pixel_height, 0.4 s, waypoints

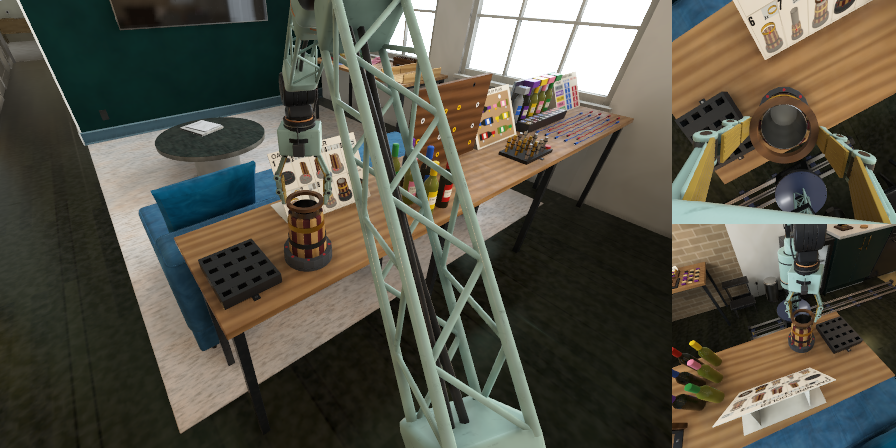R -102 569 915, 0 100 0, 100 0 -3, 121. Base. Camera 810, 0 59 80, 100 0 0

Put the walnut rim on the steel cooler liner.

R304203218500500500491 B500500500
